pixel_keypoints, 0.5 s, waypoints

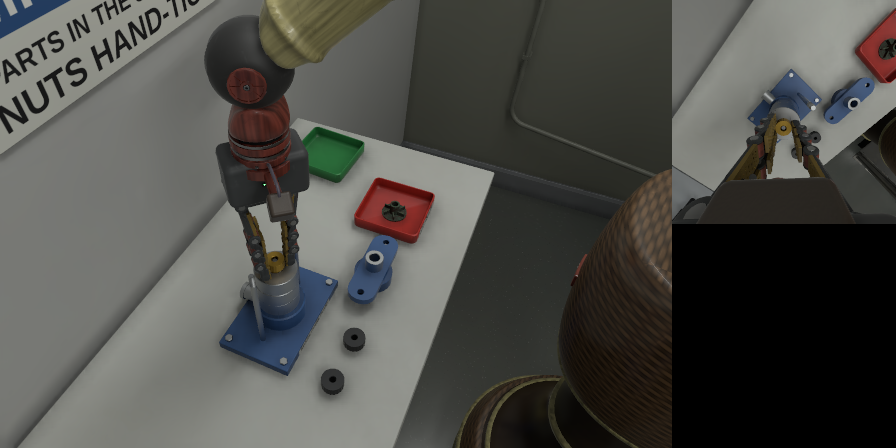R -80 40 683, -1 68 73, 93 -26 25, 23. Camera 670, 0 -68 -73

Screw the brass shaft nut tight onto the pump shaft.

R430445500429532522447558477
